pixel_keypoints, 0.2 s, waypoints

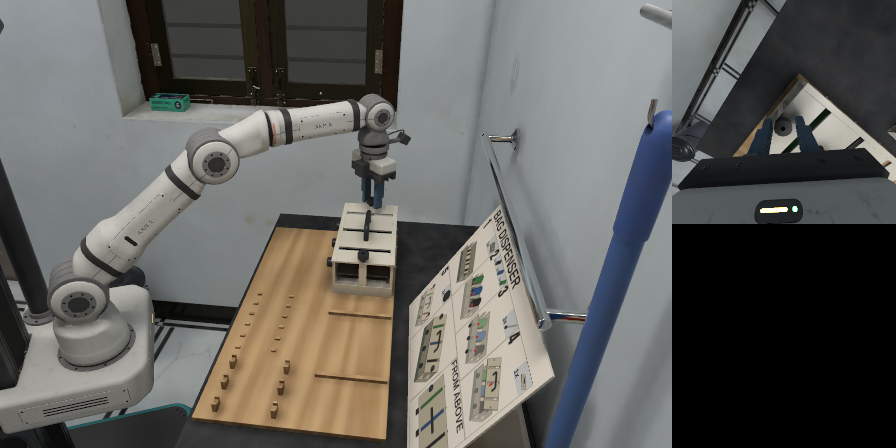R 89 -59 1272, 0 86 52, 59 42 -69, 33. Base. Camera 1551, 0 -86 -51

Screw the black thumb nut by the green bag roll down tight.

R536396501525460494545466507 B500500500
